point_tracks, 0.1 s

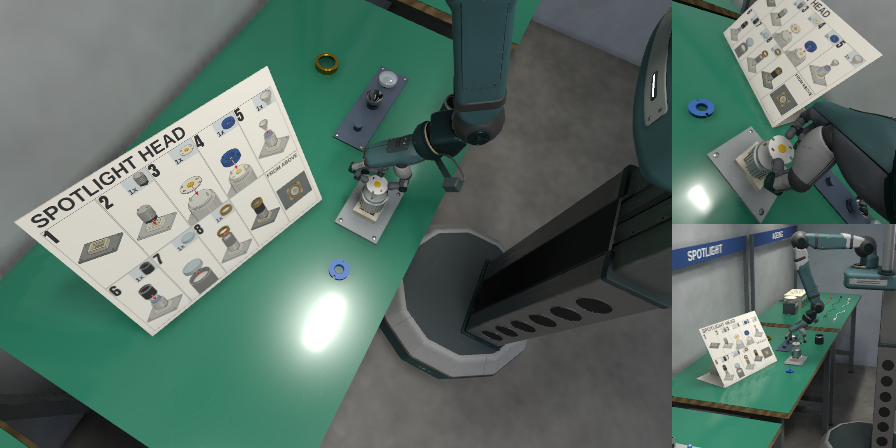R 80 -75 762, -10 48 87, -97 -25 3, 22, tips 17 20 106, 17 72 108, 6 44 69. Camera 757, 8 -39 -92
0: (389.4, 144.5, 0.658)
1: (386.2, 187.2, 0.762)
2: (365.3, 181.8, 0.763)
3: (0.017, 0.020, 0.106)
4: (0.017, 0.072, 0.108)
5: (0.006, 0.044, 0.069)

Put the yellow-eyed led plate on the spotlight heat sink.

0: (388.3, 149.5, 0.666)
1: (384.8, 191.3, 0.769)
2: (365.3, 186.4, 0.770)
3: (0.016, 0.022, 0.106)
4: (0.017, 0.068, 0.107)
